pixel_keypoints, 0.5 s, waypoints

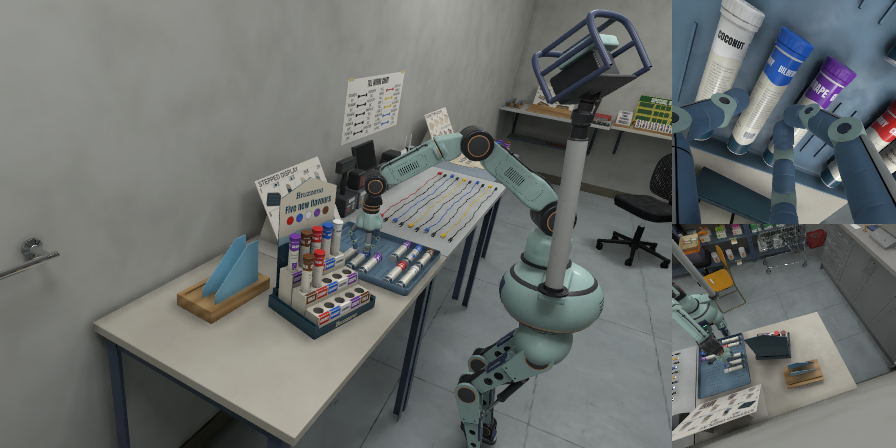R 106 89 1734, -9 90 43, 86 29 -43, 22, tips 0 -40 147, 7 4 147, -7 4 147. Base. Camera 853, 11 -90 -41

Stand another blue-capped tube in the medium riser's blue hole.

R530505509522547508530551510t500500500i499499499m500500500 B500500500
